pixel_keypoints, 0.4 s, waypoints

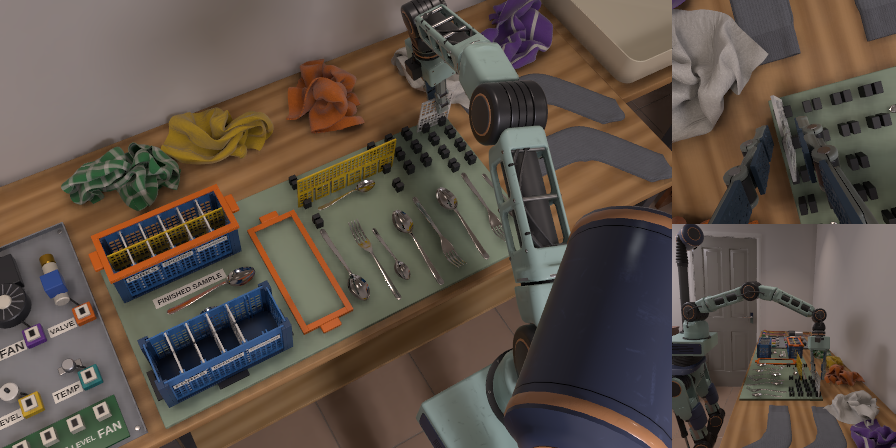R 221 -275 1553, 21 40 89, 47 76 -45, 28. Base. Camera 2134, 2 -51 -86

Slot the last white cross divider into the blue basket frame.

R594264500596308496601317504 B500500500
